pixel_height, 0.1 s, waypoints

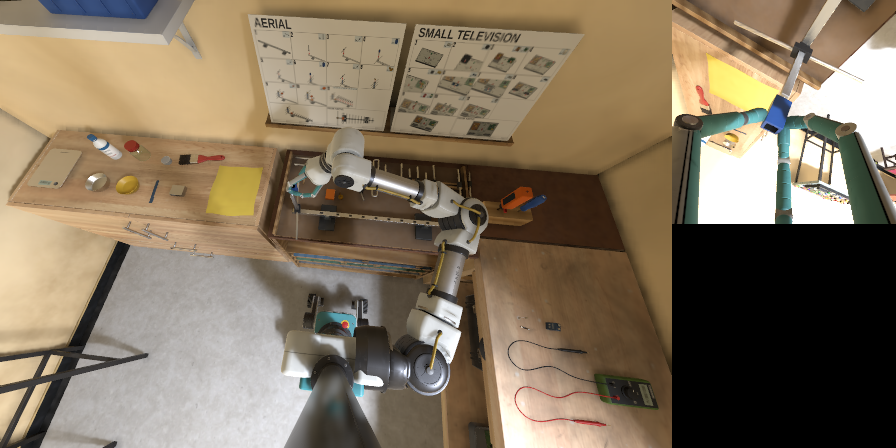R -150 682 386, -61 79 3, -9 -3 -100, 12, tips 0 -28 199, 4 2 199, -4 2 199. Base. Camera 935, 0 93 36, 100 0 0

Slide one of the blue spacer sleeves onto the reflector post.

R288190255499499501508t500512497i482490491m518490491 B500500500
